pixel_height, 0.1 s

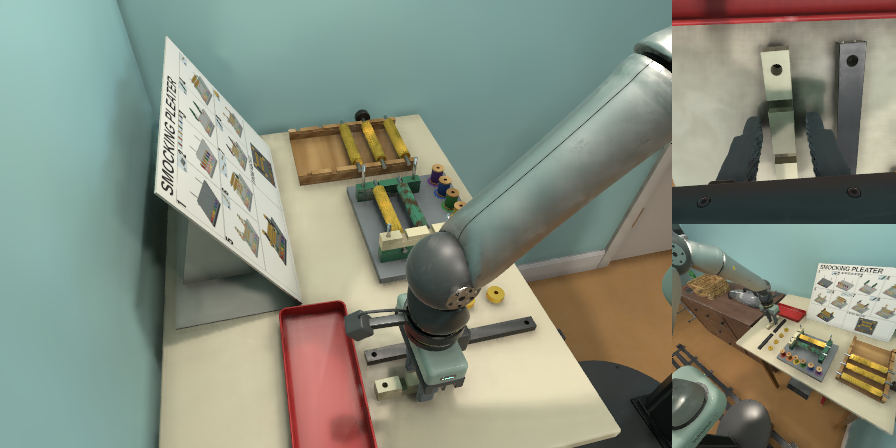R 105 591 301, 0 100 0, -22 0 97, 35. Camera 612, -1 71 71, 100 1 0

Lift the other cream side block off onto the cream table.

R419373031
